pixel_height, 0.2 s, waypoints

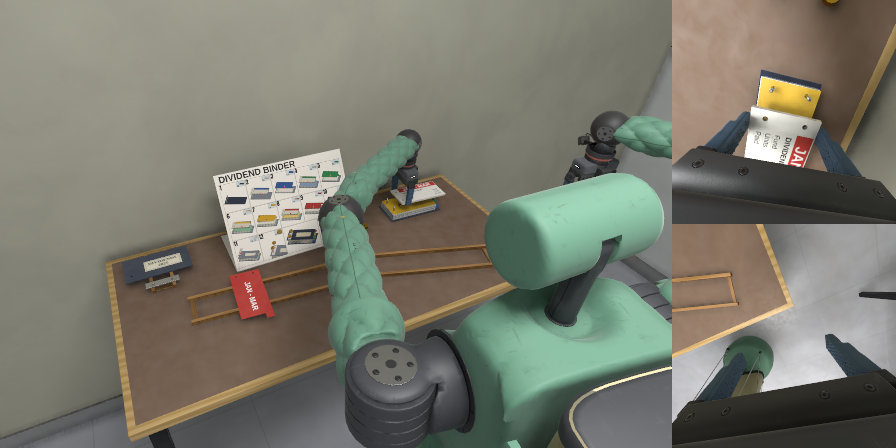R 698 708 1050, 0 100 0, 96 0 28, 110. L 256 923 1366, 0 100 -1, -40 0 92, 90. Base. Camera 996, 1 61 79, 100 -2 0

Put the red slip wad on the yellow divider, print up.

R580196288500500500500 L399194073500500500494 B500500500
